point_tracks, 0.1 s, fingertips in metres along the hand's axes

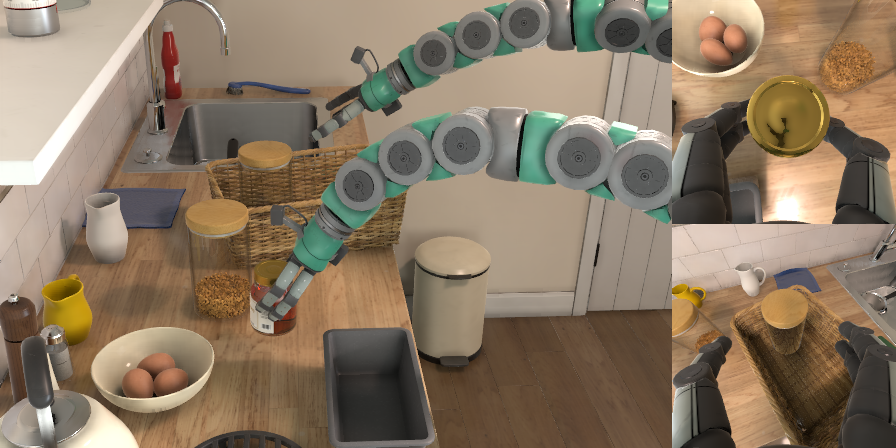R -16 -184 1448, -80 42 43, 24 -44 87, 119, tips 0 -69 146, 12 67 146, -12 67 147. L -91 106 1206, -57 70 43, 12 -45 89, 60, tips 0 42 145, 12 -35 146, -12 -36 147. Camera 745, 0 -89 -45
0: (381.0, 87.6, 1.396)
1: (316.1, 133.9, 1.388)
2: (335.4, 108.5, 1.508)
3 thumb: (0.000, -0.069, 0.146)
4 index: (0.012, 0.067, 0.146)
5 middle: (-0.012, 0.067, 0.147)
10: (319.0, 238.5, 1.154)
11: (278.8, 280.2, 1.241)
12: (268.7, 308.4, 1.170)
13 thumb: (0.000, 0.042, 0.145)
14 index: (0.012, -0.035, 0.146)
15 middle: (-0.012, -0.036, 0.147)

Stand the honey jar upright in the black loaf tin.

0: (381.1, 87.6, 1.396)
1: (316.2, 133.9, 1.388)
2: (335.5, 108.5, 1.508)
10: (318.2, 230.4, 1.107)
11: (275.5, 276.8, 1.188)
12: (266.8, 300.5, 1.130)
13 thumb: (0.000, -0.001, 0.130)
14 index: (0.012, 0.000, 0.135)
15 middle: (-0.012, -0.001, 0.136)
